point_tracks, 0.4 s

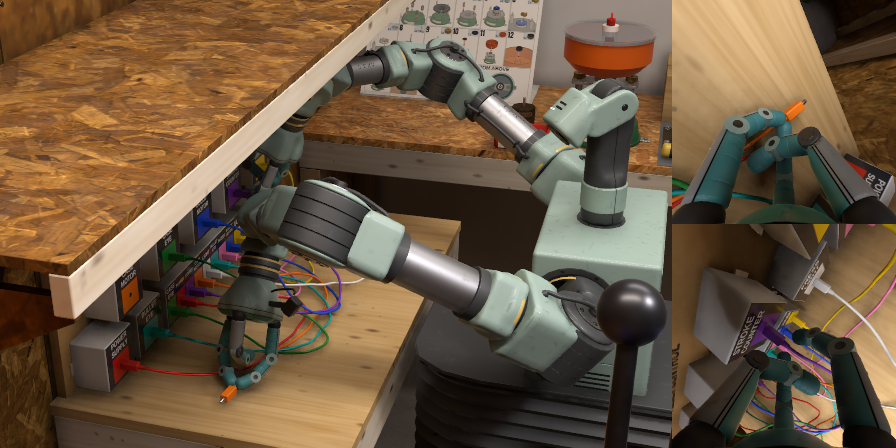R -147 -61 1836, -44 74 51, 84 54 -6, 29, tips 0 28 102, 17 10 146, -17 10 146. L -143 224 1497, -19 97 -16, -28 -21 -94, 13, tips 0 -28 100, 7 -3 143, -7 -4 144. Base. Camera 846, -1 -91 -42
0: (279.1, 134.7, 1.775)
1: (239.4, 180.7, 1.838)
2: (262.8, 195.7, 1.835)
3: (0.000, 0.028, 0.102)
4: (0.017, 0.010, 0.146)
5: (-0.017, 0.010, 0.146)
10: (252.2, 297.4, 1.516)
11: (230.8, 378.8, 1.481)
12: (239.3, 380.4, 1.512)
13: (0.000, -0.028, 0.100)
14: (0.007, -0.003, 0.143)
15: (-0.007, -0.004, 0.144)
base: (0.000, 0.000, 0.000)

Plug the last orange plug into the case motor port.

0: (283.8, 128.0, 1.770)
1: (244.1, 174.2, 1.834)
2: (267.6, 189.4, 1.830)
4: (0.018, 0.010, 0.146)
5: (-0.018, 0.010, 0.146)
10: (259.0, 283.3, 1.507)
11: (230.8, 363.1, 1.486)
12: (237.6, 364.4, 1.504)
14: (-0.004, 0.000, 0.137)
15: (0.002, -0.004, 0.140)
